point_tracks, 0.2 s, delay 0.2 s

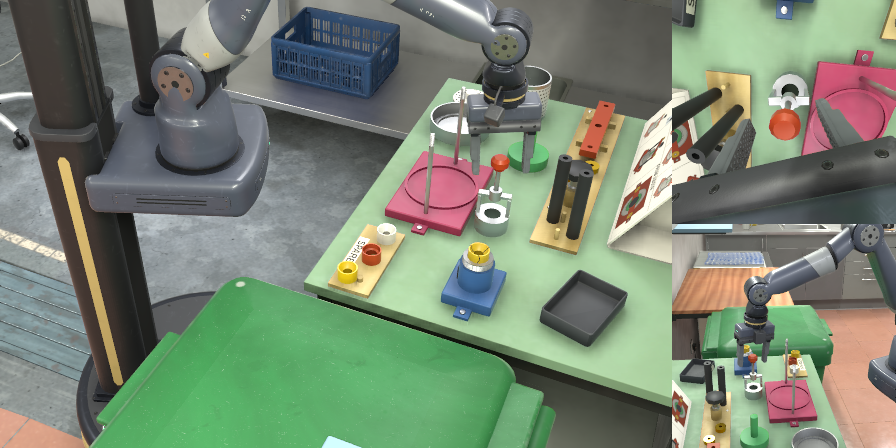R 269 -96 1374, 7 81 58, -100 3 8, 70. Base. Camera 1768, 0 -78 -63
0: (503.2, 98.3, 1.304)
1: (527.4, 163.1, 1.370)
2: (472.0, 165.0, 1.377)
base: (0.000, 0.000, 0.000)

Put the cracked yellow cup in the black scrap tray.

0: (489.4, 81.5, 1.278)
1: (518.5, 147.7, 1.334)
2: (478.8, 158.0, 1.331)
